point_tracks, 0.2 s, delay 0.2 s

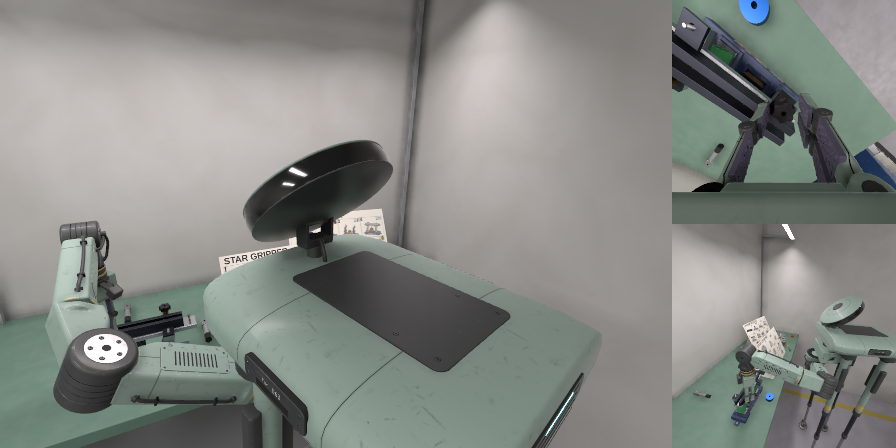R -565 261 877, -2 94 33, -38 30 -88, 37. Base. Camera 1580, 3 -94 -33
0: (92.3, 286.9, 0.837)
1: (113.0, 324.3, 0.902)
2: (90.8, 337.5, 0.852)
base: (0.000, 0.000, 0.000)

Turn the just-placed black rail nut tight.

0: (92.2, 287.0, 0.837)
1: (102.0, 324.6, 0.900)
2: (102.4, 337.1, 0.854)
